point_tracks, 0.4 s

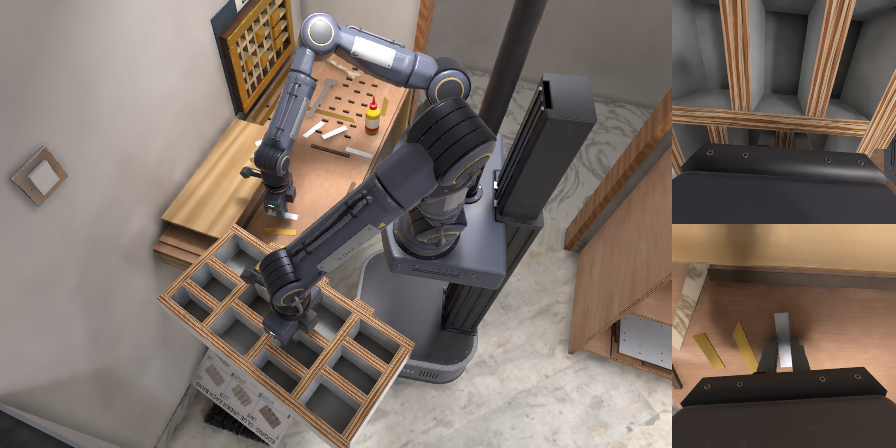R -153 -33 1278, 1 56 83, 24 -80 54, 17. L -74 207 872, 1 56 83, 59 -67 45, 18. Base. Camera 1879, -2 -56 -83
0: (276.4, 185.0, 1.178)
1: (279.5, 216.8, 1.267)
2: (283.5, 206.5, 1.288)
10: (291.0, 303.6, 0.773)
11: (303.0, 321.6, 0.880)
12: (290.7, 336.7, 0.863)
base: (0.000, 0.000, 0.000)

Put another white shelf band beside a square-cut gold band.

0: (275.5, 180.9, 1.166)
1: (279.1, 212.5, 1.256)
2: (282.5, 203.8, 1.273)
10: (291.7, 302.0, 0.768)
11: (299.8, 323.8, 0.872)
12: (293.3, 331.8, 0.862)
